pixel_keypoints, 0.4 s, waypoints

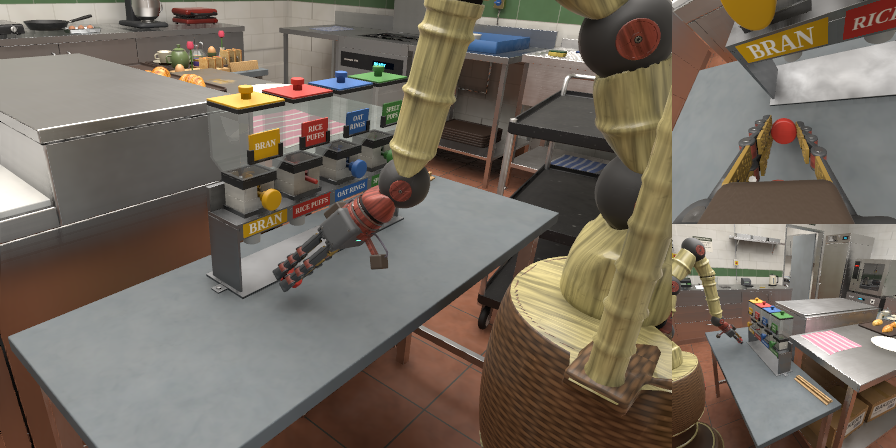R -77 93 965, -67 57 47, 55 -4 84, 37. Base. Camera 566, 3 -90 -43

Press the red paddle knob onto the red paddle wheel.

R531497498471517518487509509
